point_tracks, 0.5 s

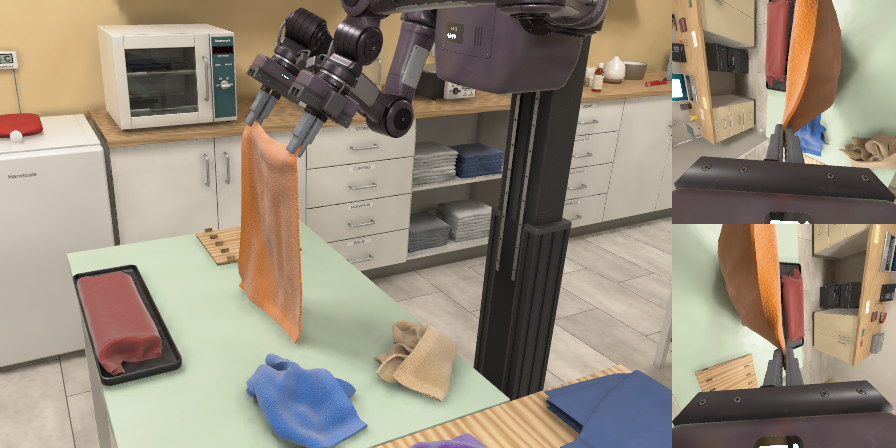R -164 -205 1296, -51 86 9, -74 -38 -56, 4. L -68 -131 1115, -51 86 9, 74 38 56, 3. Base. Camera 1482, 2 -93 -38
0: (283.0, 67.8, 1.285)
1: (257.8, 123.3, 1.303)
2: (248.0, 117.6, 1.289)
10: (330.7, 86.1, 1.105)
11: (300.3, 149.9, 1.121)
12: (290.1, 144.0, 1.109)
base: (0.000, 0.000, 0.000)

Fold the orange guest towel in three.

0: (276.1, 52.1, 1.262)
1: (246.4, 106.7, 1.273)
2: (236.6, 99.7, 1.260)
10: (323.7, 68.7, 1.082)
11: (288.2, 131.7, 1.093)
12: (277.9, 124.2, 1.080)
